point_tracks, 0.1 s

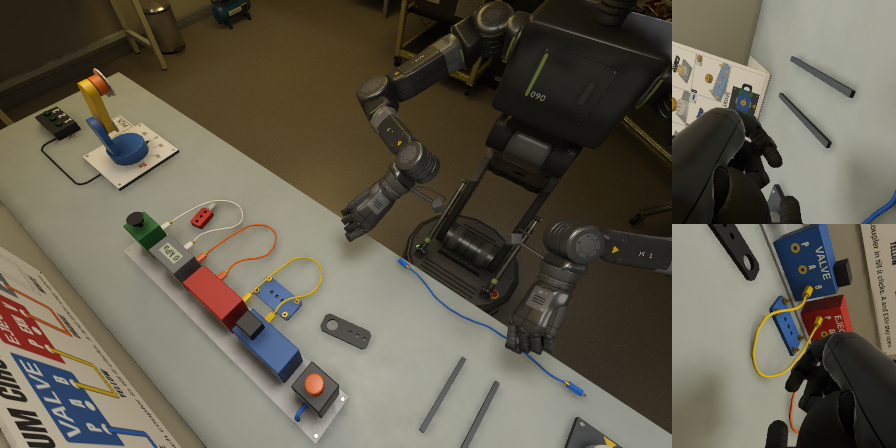R 44 5 836, -41 26 87, -56 68 -47, 16, tips 17 25 107, 17 68 108, 6 43 74, -10 40 66, -21 39 60. L 383 236 673, 30 83 48, 81 -48 32, 16, tips 17 -25 107, 17 -69 108, 6 -43 74, -10 -40 66, -21 -40 59. Base. Camera 796, -1 -57 -82
0: (378.2, 210.6, 0.731)
1: (356.9, 220.1, 0.845)
2: (349.0, 230.1, 0.828)
3: (0.017, 0.025, 0.107)
4: (0.017, 0.068, 0.108)
5: (0.006, 0.043, 0.074)
6: (-0.010, 0.040, 0.066)
7: (-0.021, 0.039, 0.060)
10: (527.1, 298.9, 0.616)
11: (534.6, 337.3, 0.679)
12: (523.2, 348.0, 0.667)
13: (0.017, -0.025, 0.107)
14: (0.017, -0.069, 0.108)
15: (0.006, -0.043, 0.074)
16: (-0.010, -0.040, 0.066)
17: (-0.021, -0.040, 0.059)
base: (0.000, 0.000, 0.000)

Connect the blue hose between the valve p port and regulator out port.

0: (377.3, 210.5, 0.732)
1: (356.2, 220.1, 0.846)
2: (348.3, 230.1, 0.829)
6: (-0.010, 0.040, 0.065)
10: (525.9, 298.5, 0.616)
11: (533.7, 337.0, 0.679)
12: (522.3, 347.7, 0.668)
13: (0.018, -0.025, 0.106)
14: (0.017, -0.069, 0.107)
16: (-0.010, -0.040, 0.065)
base: (-0.015, 0.044, 0.000)
